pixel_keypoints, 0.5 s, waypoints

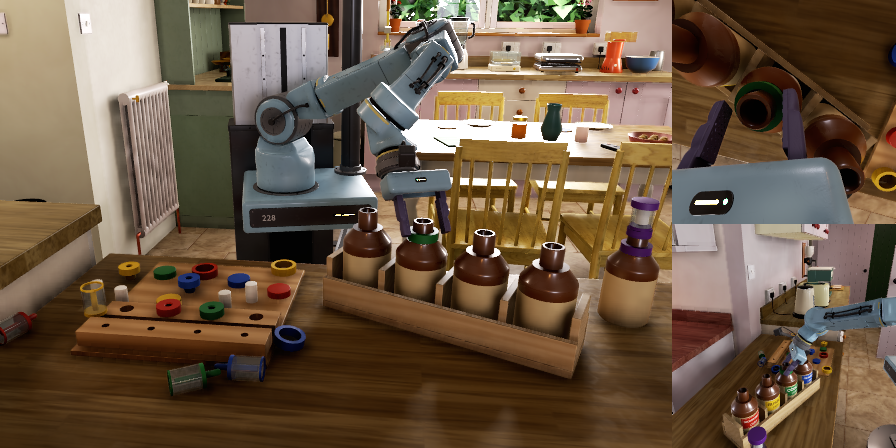R 112 7 872, 14 96 -24, -96 8 -26, 55. Base. Camera 464, 1 -94 -35

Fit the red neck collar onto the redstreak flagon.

R550367502584471501538476502 B500500500
